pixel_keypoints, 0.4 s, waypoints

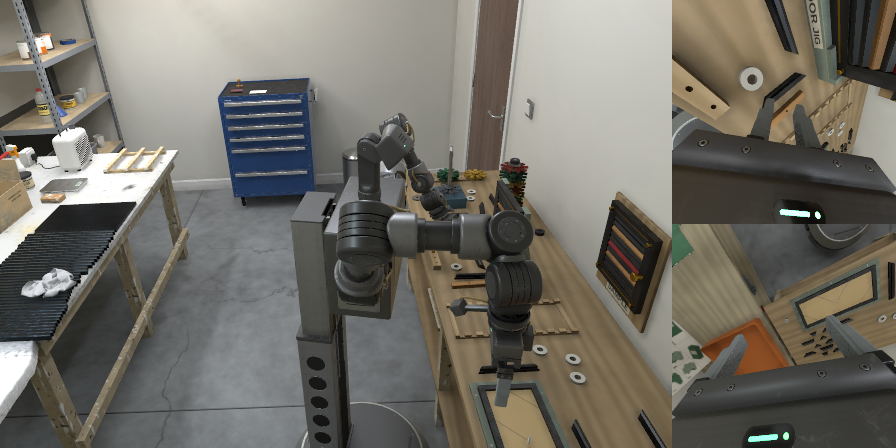R 301 278 942, 5 87 49, 22 -49 84, 110. L 482 84 2035, 50 86 12, 58 -24 -78, 28. Base. Camera 2001, -5 -87 -49

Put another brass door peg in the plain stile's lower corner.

R668648500 L600482526614522527603527519 B500500500
